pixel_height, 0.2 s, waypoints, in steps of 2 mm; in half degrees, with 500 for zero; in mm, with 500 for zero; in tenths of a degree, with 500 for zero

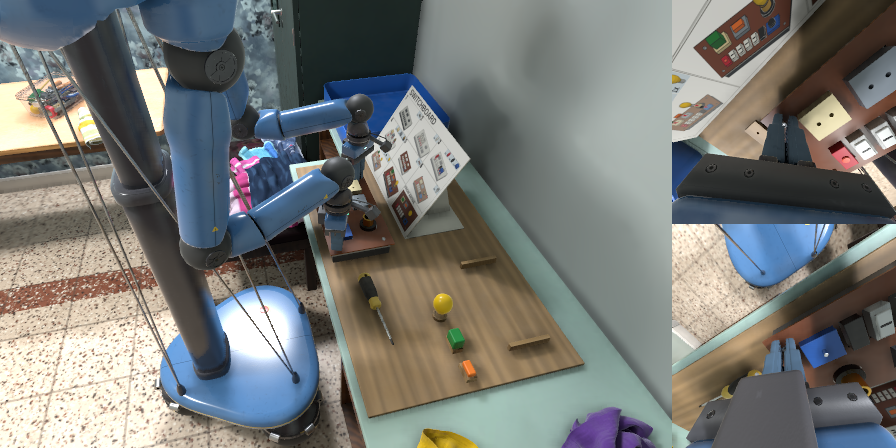R 3 815 771, 0 100 0, 13 0 99, 8. L 63 815 1058, 0 100 0, -64 0 -77, 8. Base. Camera 1681, 0 69 72, 100 0 0

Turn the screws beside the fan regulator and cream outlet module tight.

R336243433500554499498 L356174433500554500498 B500500500
